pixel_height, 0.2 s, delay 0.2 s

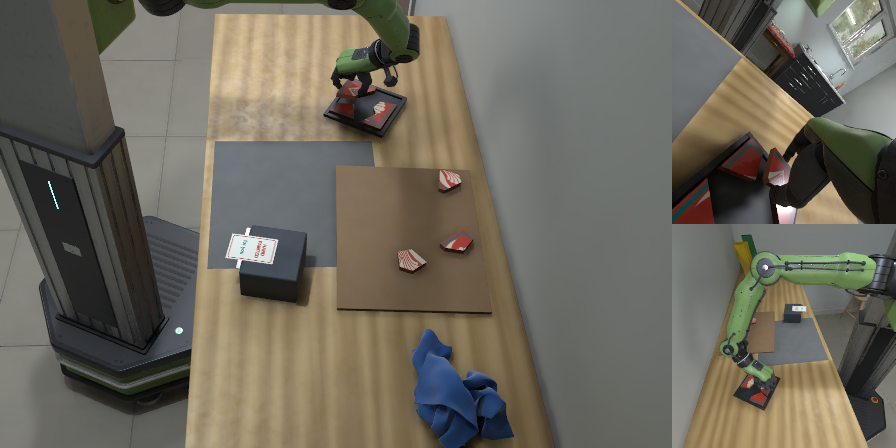R 99 1184 1407, 1 97 25, -96 -6 29, 22, tips 15 21 124, 15 73 125, 6 44 68, -10 41 60. Base. Camera 1231, 4 77 64, 100 -6 0

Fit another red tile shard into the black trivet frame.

R349089043500499499485t500505499i500495499m500500500r500500500 B500500500
